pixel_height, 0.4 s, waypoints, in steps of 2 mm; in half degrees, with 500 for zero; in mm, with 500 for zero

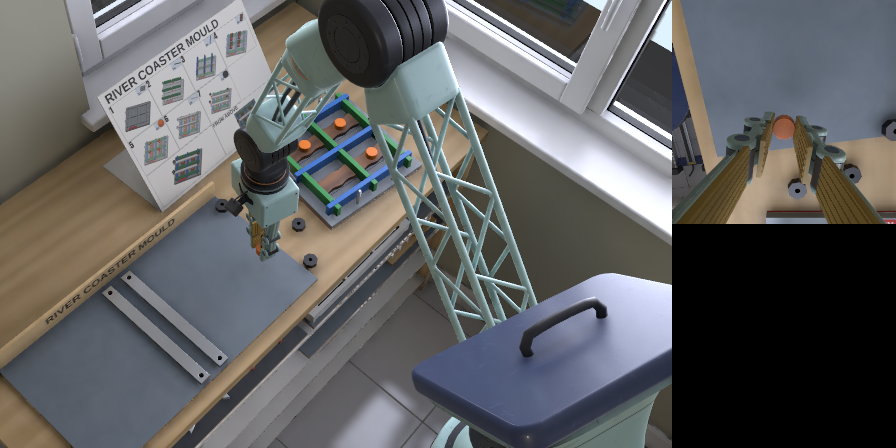R -26 1412 885, 0 100 0, -56 0 83, 26. Camera 2289, 8 83 56, 100 -9 0

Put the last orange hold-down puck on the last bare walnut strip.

R306194446500502500474
